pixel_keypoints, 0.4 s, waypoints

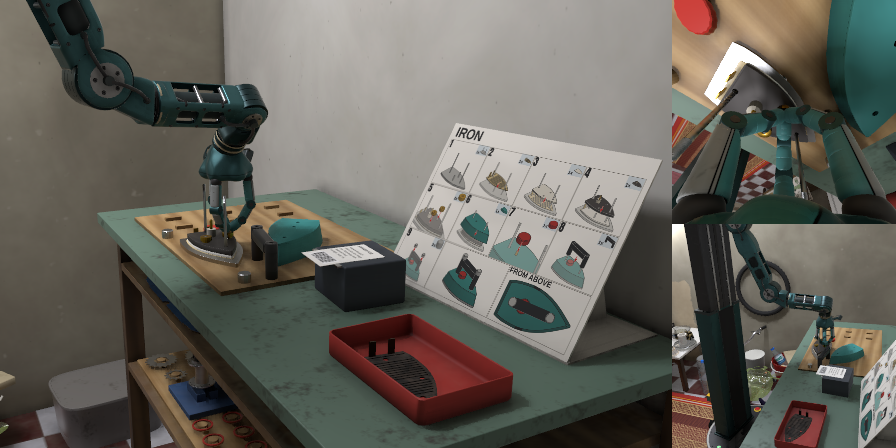R -207 2 1422, -1 96 27, 65 21 -73, 0, tips 0 -7 148, 7 4 149, -7 4 149. Base. Camera 440, 1 -96 -26

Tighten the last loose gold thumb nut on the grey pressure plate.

R390415502392504507392511495t500492505i507504504m494503505 B500500500
